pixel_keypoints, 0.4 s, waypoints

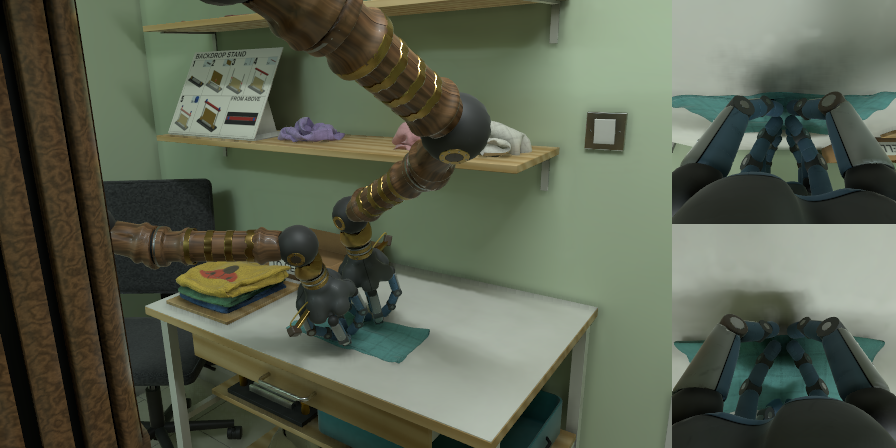R 96 216 1391, 23 84 50, 16 47 -87, 23, tips 0 -23 177, 20 0 176, 0 19 176, -19 0 176. L 19 244 1297, 33 71 62, -92 38 6, 15, tips 0 19 176, 15 0 175, 0 -16 175, -15 0 175. Base. Camera 617, -4 -96 -28

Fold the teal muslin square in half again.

R528572500536620504541641495t500495502i508500503m500511504r489500504 L489608499496665500519652499t500510504i511500503m500489504r489500503 B500500500
